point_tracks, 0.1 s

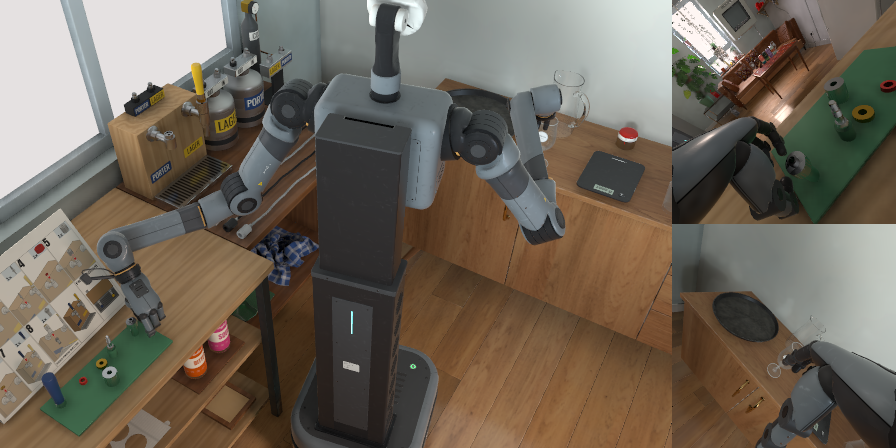R 567 -255 1998, 1 73 68, 32 -65 69, 96, tips 17 -13 122, 29 106 123, 6 107 125, -18 107 121. L -474 256 1727, 1 73 68, -70 -48 53, 17, tips 17 -23 108, 26 -69 109, 6 -44 75, -13 -40 67. Base. Camera 1395, -1 -73 -68
0: (538.1, 100.0, 1.916)
1: (527.4, 146.6, 1.958)
2: (532.6, 124.2, 2.038)
3: (0.017, -0.013, 0.122)
4: (0.029, 0.106, 0.123)
5: (0.006, 0.107, 0.125)
6: (-0.018, 0.107, 0.121)
10: (136.1, 293.6, 1.645)
11: (142.1, 321.0, 1.737)
12: (150.2, 329.2, 1.717)
13: (0.017, -0.023, 0.108)
14: (0.026, -0.069, 0.109)
15: (0.006, -0.044, 0.075)
16: (-0.013, -0.040, 0.067)
base: (0.000, 0.000, 0.000)

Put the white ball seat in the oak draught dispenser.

10: (137.7, 297.3, 1.652)
11: (143.5, 324.5, 1.744)
12: (151.6, 332.7, 1.724)
14: (0.026, -0.070, 0.109)
